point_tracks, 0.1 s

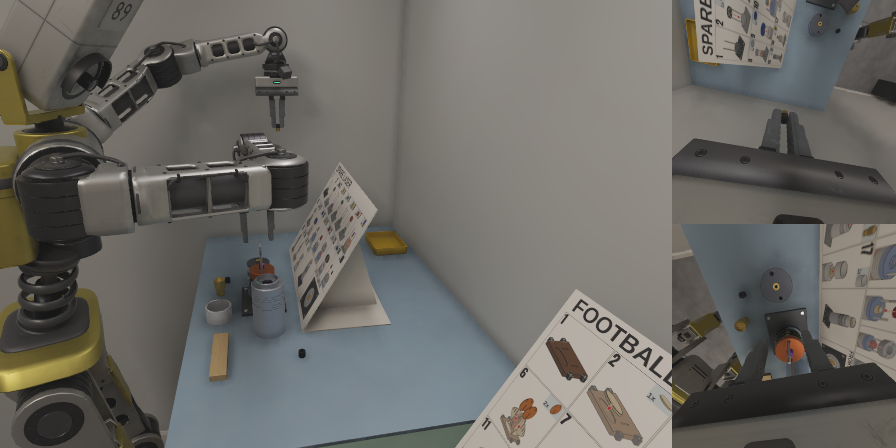R -183 28 1025, -1 94 35, 97 -8 25, 48. L -159 -275 1186, -1 93 36, -98 6 -17, 10. Base. Camera 1397, 1 -93 -35
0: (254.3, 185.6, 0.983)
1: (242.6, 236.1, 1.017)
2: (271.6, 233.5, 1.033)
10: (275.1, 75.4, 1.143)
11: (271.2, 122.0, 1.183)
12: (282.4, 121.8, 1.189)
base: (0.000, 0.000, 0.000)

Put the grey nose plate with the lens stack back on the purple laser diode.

0: (253.5, 194.1, 1.033)
1: (237.3, 243.0, 1.061)
2: (274.8, 238.5, 1.089)
10: (275.0, 75.5, 1.143)
11: (273.0, 122.0, 1.184)
12: (280.4, 121.9, 1.188)
